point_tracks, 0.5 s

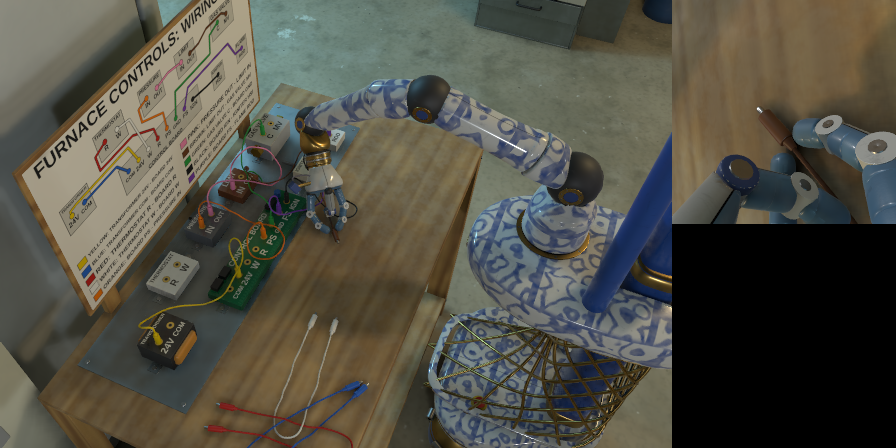R -7 7 1565, 21 97 13, -21 -9 97, 25, tips 0 29 102, 15 7 146, -14 8 146. Base. Camera 2071, 1 -63 -77
0: (321.4, 176.5, 1.549)
1: (334.0, 226.7, 1.543)
2: (330.0, 224.9, 1.587)
3: (0.000, 0.029, 0.102)
4: (0.015, 0.007, 0.146)
5: (-0.014, 0.008, 0.146)
base: (0.000, 0.000, 0.000)

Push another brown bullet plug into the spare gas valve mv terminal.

0: (321.2, 177.2, 1.551)
1: (332.8, 226.8, 1.557)
2: (331.1, 226.0, 1.577)
4: (-0.002, 0.003, 0.139)
5: (0.003, 0.002, 0.137)
